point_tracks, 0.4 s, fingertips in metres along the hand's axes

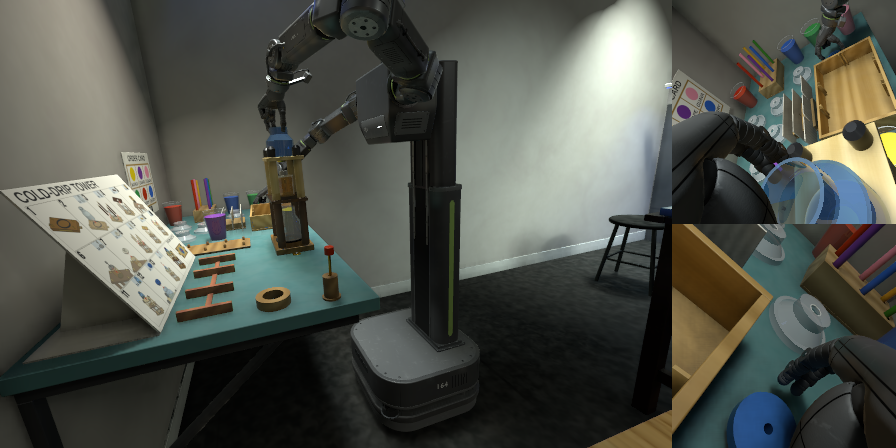R -367 -83 1572, 7 97 24, -98 12 -17, 68, tips 13 -1 105, 20 80 106, 5 80 105, -9 34 55, -18 32 50. L -177 -287 920, 9 96 25, 66 13 -74, 47, tips 12 -9 105, 20 -69 105, 5 -68 105, -8 -34 48, -18 -34 43. Base. Camera 1032, -7 -97 -24
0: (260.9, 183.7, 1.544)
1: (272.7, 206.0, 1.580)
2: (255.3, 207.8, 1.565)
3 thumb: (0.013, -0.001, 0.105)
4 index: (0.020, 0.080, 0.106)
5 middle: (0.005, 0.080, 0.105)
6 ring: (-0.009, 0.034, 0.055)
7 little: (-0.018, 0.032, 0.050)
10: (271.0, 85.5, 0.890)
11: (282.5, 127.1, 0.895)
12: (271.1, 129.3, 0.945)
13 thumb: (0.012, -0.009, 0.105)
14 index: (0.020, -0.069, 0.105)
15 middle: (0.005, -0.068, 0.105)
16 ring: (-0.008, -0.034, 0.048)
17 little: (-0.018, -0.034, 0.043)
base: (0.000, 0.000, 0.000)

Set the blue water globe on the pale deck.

0: (261.5, 186.0, 1.548)
1: (273.2, 208.2, 1.584)
2: (255.8, 210.0, 1.569)
4 index: (0.020, 0.081, 0.105)
5 middle: (0.005, 0.081, 0.105)
10: (271.1, 85.3, 0.890)
11: (281.2, 127.2, 0.900)
12: (272.4, 128.9, 0.939)
13 thumb: (0.013, -0.025, 0.103)
14 index: (0.019, -0.060, 0.104)
15 middle: (0.005, -0.062, 0.103)
16 ring: (-0.008, -0.035, 0.047)
